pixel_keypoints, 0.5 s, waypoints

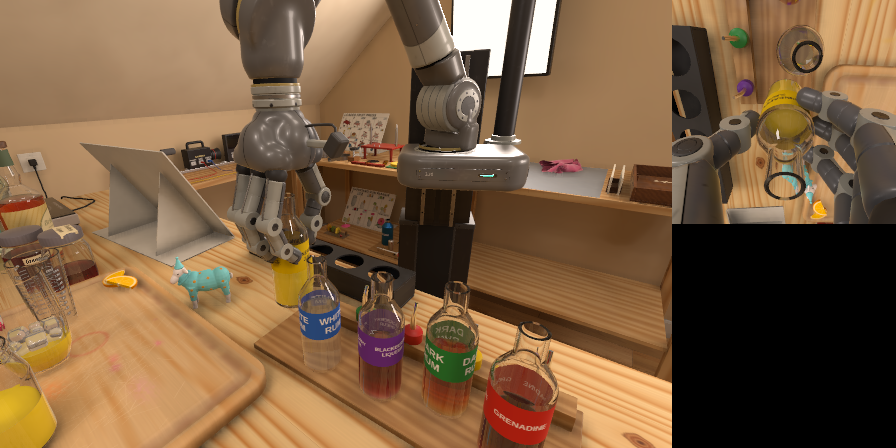R -66 21 472, 3 93 37, -65 30 -70, 49, tips 0 -35 178, 30 21 177, 0 37 178, -30 22 177. Base. Camera 373, -3 -93 -37

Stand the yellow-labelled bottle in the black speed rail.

R505346590517460570496472598t500513497i500494498m500489498r500494498 B500500500
